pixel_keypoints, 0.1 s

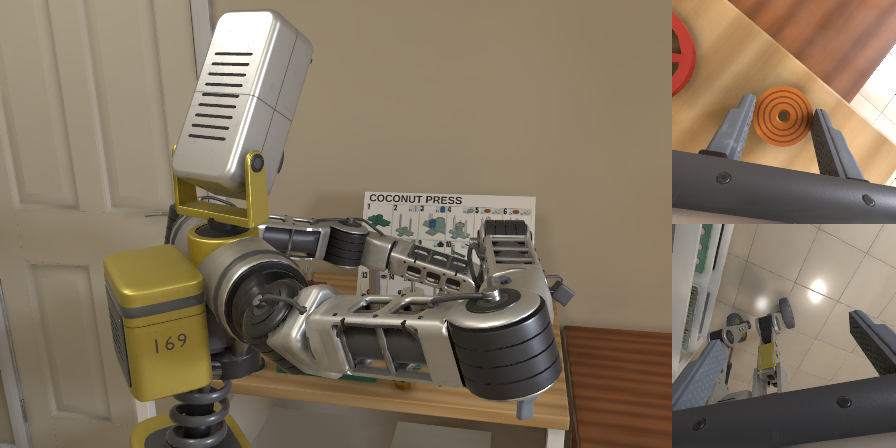R 222 224 948, 3 95 30, 37 27 -89, 110. L 397 277 1369, 52 77 37, 23 29 -93, 50. Base. Camera 720, -3 -95 -30

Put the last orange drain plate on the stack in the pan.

R663622500 L658621497693696502675675497 B500500500
